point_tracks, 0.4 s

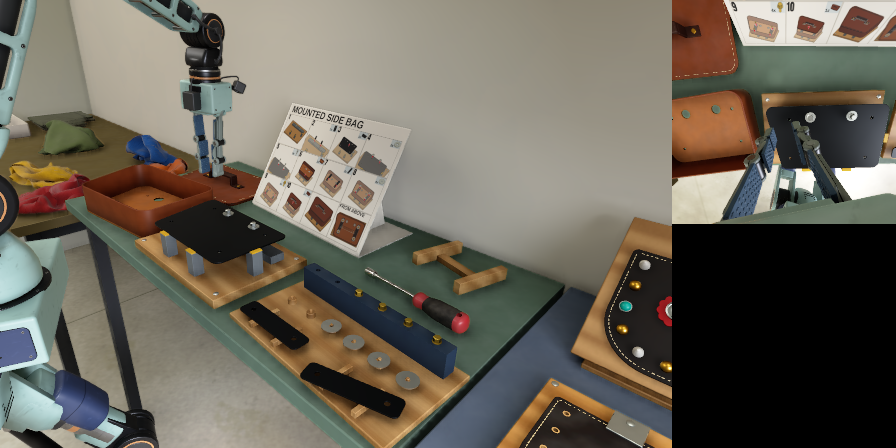R -283 -134 1015, -5 91 41, 85 25 -46, 30. Base. Camera 477, 2 -91 -41
0: (206.4, 110.1, 0.966)
1: (201.9, 161.7, 1.026)
2: (217.9, 166.0, 1.003)
base: (0.000, 0.000, 0.000)

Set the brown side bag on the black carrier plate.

0: (201.5, 108.9, 0.990)
1: (194.8, 159.7, 1.045)
2: (214.5, 162.6, 1.036)
